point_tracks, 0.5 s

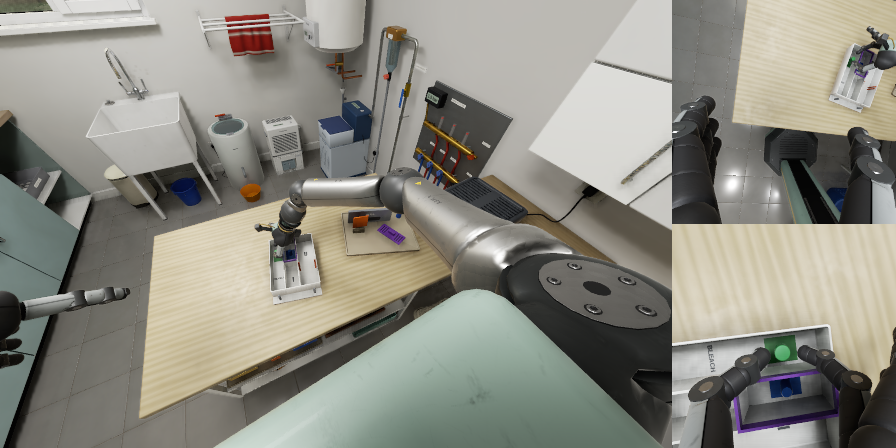R -226 92 862, -42 56 71, -16 -82 55, 27, tips 0 -23 145, 23 100 131, 0 21 147, -23 100 131. L -413 144 346, -8 30 95, 88 -43 21, 126, tips 0 76 145, 23 -74 147, 0 -74 147, -23 -74 147. Base. Head -28 50. Camera 783, 0 -64 -77
0: (283.2, 230.2, 0.776)
1: (275.2, 252.9, 0.849)
2: (275.0, 242.1, 0.874)
3: (0.000, -0.023, 0.145)
4: (0.023, 0.100, 0.131)
5: (0.000, 0.021, 0.147)
6: (-0.023, 0.100, 0.131)
10: (-63.8, 329.5, 0.231)
11: (114.0, 293.9, 0.361)
12: (5.4, 344.1, 0.331)
13: (0.000, 0.076, 0.145)
14: (0.023, -0.074, 0.147)
15: (0.000, -0.074, 0.147)
16: (-0.023, -0.074, 0.147)
base: (0.000, 0.000, 0.000)
head: (-0.494, 0.872)

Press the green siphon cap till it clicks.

0: (283.3, 230.0, 0.777)
1: (275.3, 251.6, 0.852)
2: (275.1, 243.5, 0.871)
3: (0.000, -0.017, 0.145)
4: (0.023, 0.102, 0.129)
5: (0.000, 0.014, 0.147)
6: (-0.023, 0.102, 0.129)
10: (-63.5, 329.4, 0.231)
11: (114.1, 293.9, 0.361)
12: (5.5, 344.2, 0.330)
